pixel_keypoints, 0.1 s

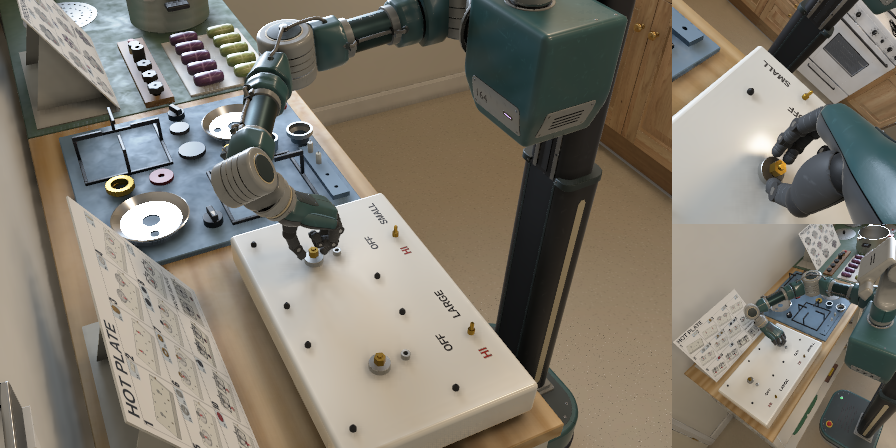R -40 40 1195, 2 76 65, 88 -33 35, 22, tips 15 28 124, 24 65 125, 6 65 125, -10 40 67, -21 39 60. Base. Camera 1767, -2 -76 -65

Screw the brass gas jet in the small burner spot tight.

R471450500465541501485529499t500501500i500498500m500498500r500500500l500500500 B500500500
